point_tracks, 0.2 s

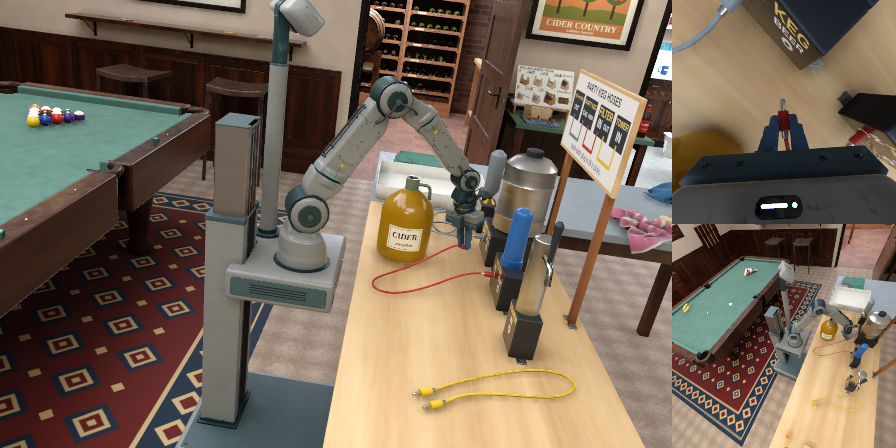R 401 63 1806, 9 89 44, 69 27 -68, 15. Base. Camera 797, 11 -91 -39
0: (463.8, 208.6, 1.752)
1: (458.7, 241.7, 1.817)
2: (468.0, 244.9, 1.794)
base: (0.000, 0.000, 0.000)

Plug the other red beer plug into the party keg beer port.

0: (466.4, 201.6, 1.780)
1: (463.1, 237.6, 1.823)
2: (467.9, 239.2, 1.808)
